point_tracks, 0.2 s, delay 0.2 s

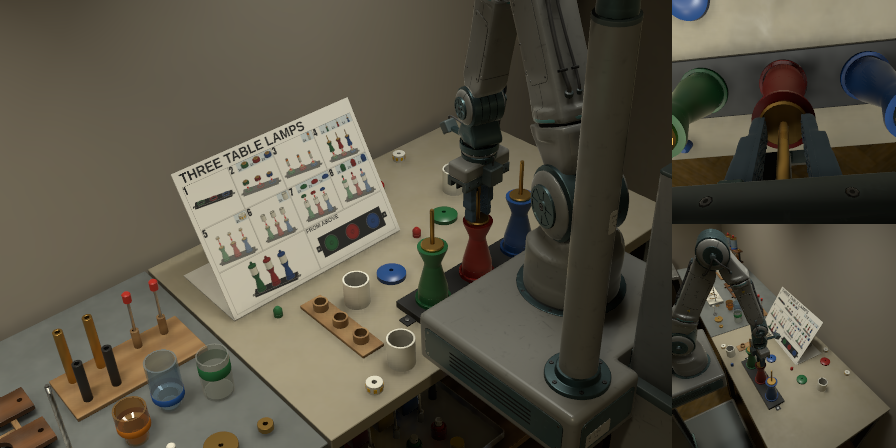R 263 -24 1669, 7 82 57, 79 -40 47, 28. Base. Camera 1899, -7 -82 -57
0: (478.1, 154.2, 1.600)
1: (467.7, 214.9, 1.657)
2: (486.0, 204.8, 1.680)
base: (0.000, 0.000, 0.000)

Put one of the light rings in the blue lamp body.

0: (476.7, 117.8, 1.560)
1: (461.6, 183.5, 1.613)
2: (489.1, 169.1, 1.645)
